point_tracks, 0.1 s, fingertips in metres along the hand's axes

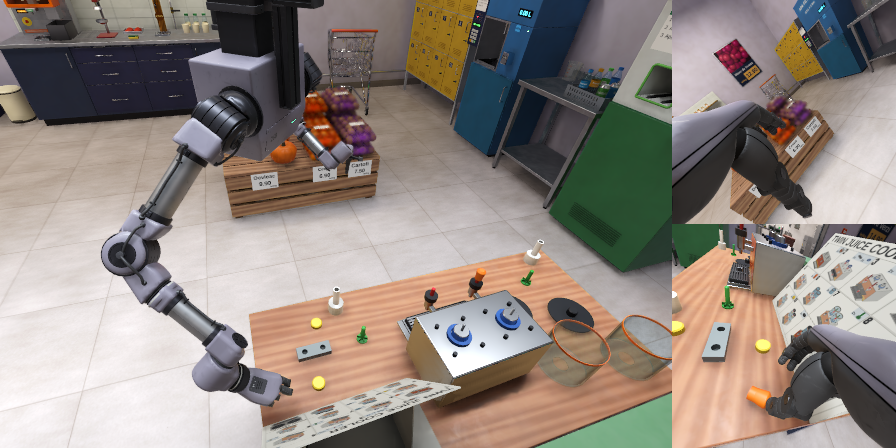R -172 447 936, 3 54 84, 98 16 -14, 50, tips 15 14 125, 23 80 126, 5 79 125, -11 40 66, -27 38 59. L 60 -304 1655, 2 47 88, -15 87 -46, 96, tips 15 12 123, 26 -105 124, 5 -106 125, -16 -106 122, -40 -102 103. Base. Camera 1038, 3 -77 -64
0: (263.8, 377.1, 0.835)
1: (261.0, 381.1, 0.941)
2: (285.0, 386.8, 0.931)
3 thumb: (0.015, 0.014, 0.125)
4 index: (0.023, 0.080, 0.126)
5 middle: (0.005, 0.079, 0.125)
6 ring: (-0.011, 0.040, 0.066)
7 little: (-0.027, 0.038, 0.059)
10: (347.5, 144.6, 1.549)
11: (345.7, 170.5, 1.628)
12: (348.8, 151.9, 1.681)
13 thumb: (0.015, 0.012, 0.123)
14 index: (0.026, -0.105, 0.124)
15 middle: (0.005, -0.106, 0.125)
16 ring: (-0.016, -0.106, 0.122)
17 little: (-0.040, -0.102, 0.103)
base: (0.000, 0.000, 0.000)

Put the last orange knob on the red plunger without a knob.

0: (260.4, 383.1, 0.849)
1: (259.3, 384.0, 0.958)
2: (282.6, 390.7, 0.946)
5 middle: (0.005, 0.080, 0.125)
6 ring: (-0.012, 0.040, 0.065)
10: (347.6, 144.6, 1.549)
11: (345.8, 170.5, 1.628)
12: (348.8, 151.9, 1.681)
